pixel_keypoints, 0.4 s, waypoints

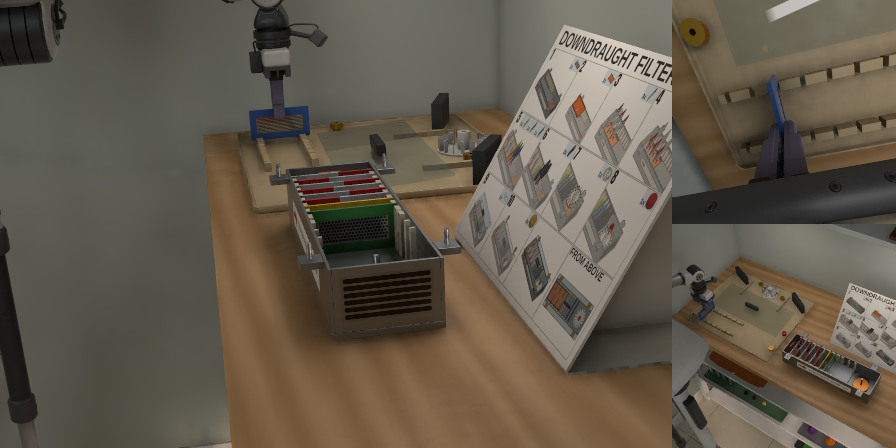R -106 -207 1877, 6 95 31, 14 30 -94, 3. Base. Camera 1232, -6 -95 -30

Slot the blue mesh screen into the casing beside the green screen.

R436178475441277474442280477 B500500500
